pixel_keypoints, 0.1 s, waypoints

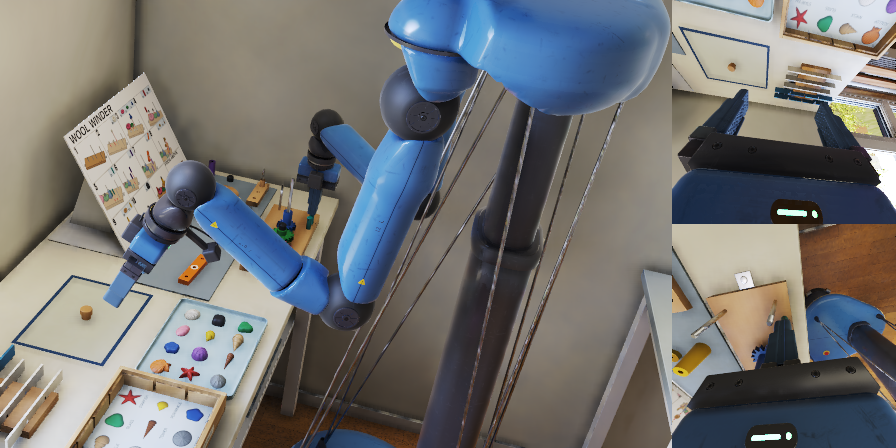R -56 -39 2062, -16 84 51, 97 24 -10, 0. L -341 92 1388, -55 67 50, -20 47 -86, 94. Base. Camera 1071, 15 -85 -50

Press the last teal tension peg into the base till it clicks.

R483419505471482504479485504 L324506503276608502305554502 B500500500
